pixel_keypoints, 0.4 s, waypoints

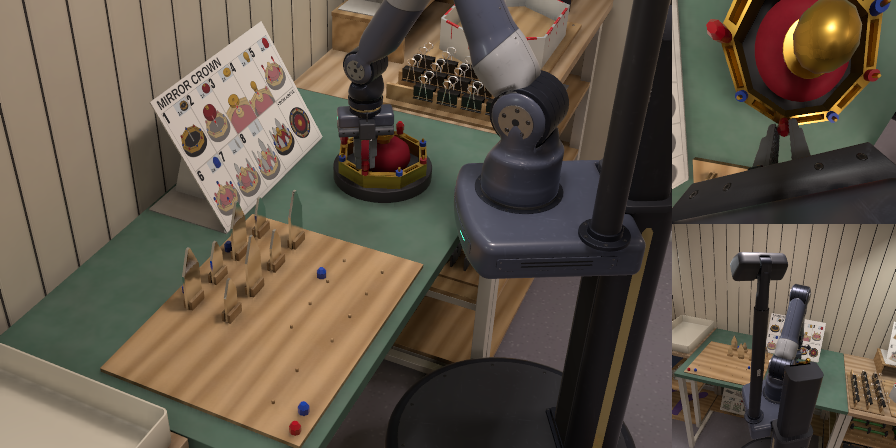R 60 -130 1936, 1 81 58, 100 -5 5, 17. Base. Camera 1119, -1 -81 -59

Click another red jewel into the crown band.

R528340505523416505533415504 B500500500
